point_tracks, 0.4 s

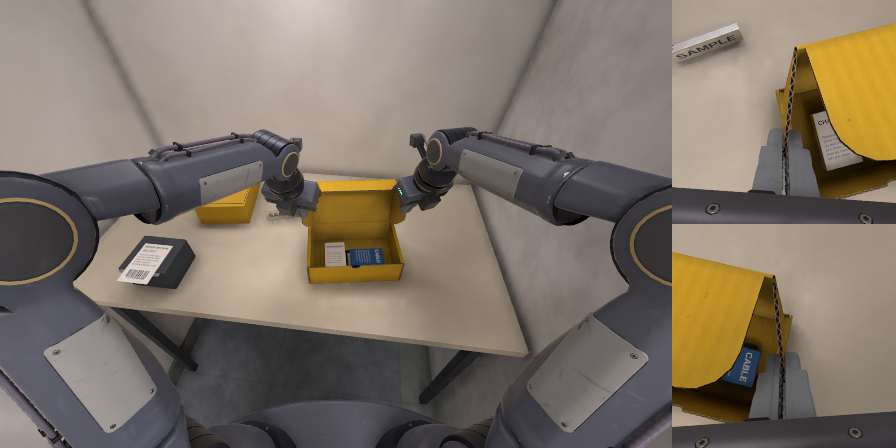R 169 -40 667, -13 39 91, 93 -26 24, 2. L -82 -29 660, 10 38 92, 96 20 -19, 2. Base. Head 0 46. Camera 629, 0 -69 -72
0: (426.2, 180.6, 0.557)
1: (400.7, 207.8, 0.664)
2: (408.7, 205.5, 0.669)
10: (287.8, 185.9, 0.549)
11: (305.2, 211.9, 0.658)
12: (296.5, 210.1, 0.662)
base: (0.000, 0.000, 0.000)
head: (0.000, 0.804)

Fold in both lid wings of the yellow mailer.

0: (412.6, 189.4, 0.550)
1: (393.9, 211.3, 0.663)
2: (402.0, 210.8, 0.664)
10: (303.0, 192.7, 0.544)
11: (312.5, 214.0, 0.657)
12: (304.1, 214.1, 0.657)
